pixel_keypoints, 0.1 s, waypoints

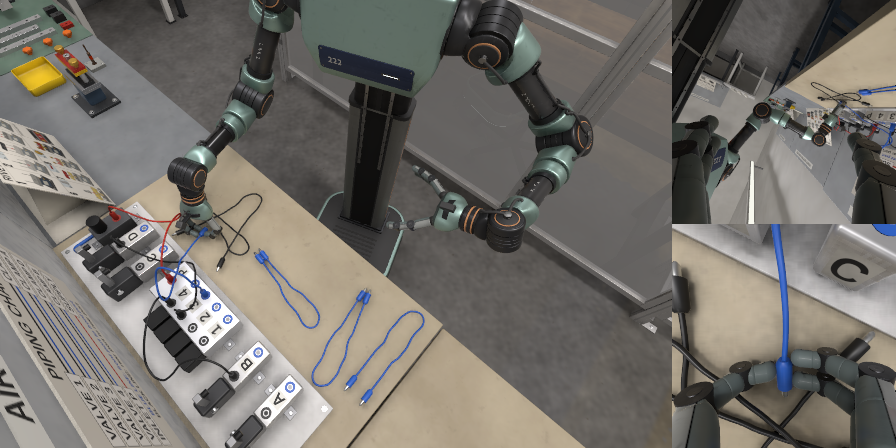R -394 32 1081, -11 67 74, -96 -25 9, 13, tips 0 -15 130, 12 14 131, -12 15 131. L 167 -62 876, -76 -32 57, -46 88 -11, 126, tips 0 75 145, 12 -74 147, -12 -74 147. Base. Camera 1780, 2 -51 -86

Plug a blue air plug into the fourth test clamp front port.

R360472500371516500363513499t500498500i500494500m500499499 L615483500 B500500500
